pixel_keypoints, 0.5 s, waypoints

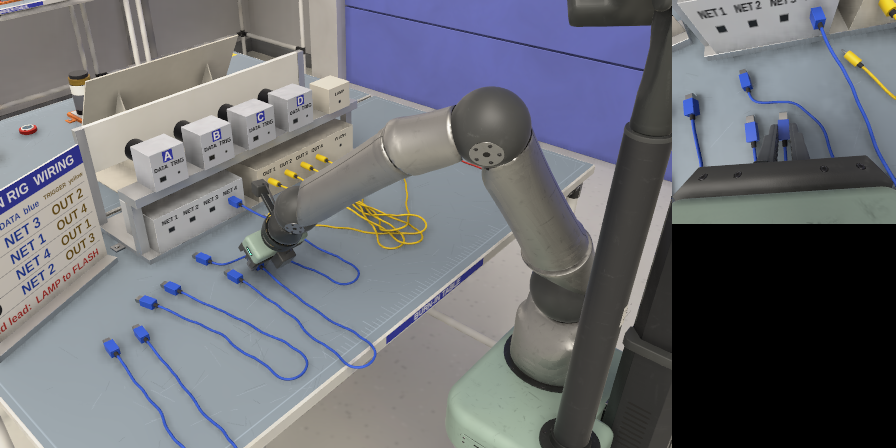R -148 71 1240, -39 42 82, 75 -37 55, 15. Base. Camera 752, -2 -84 -54

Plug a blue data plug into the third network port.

R431475515407520515415514509
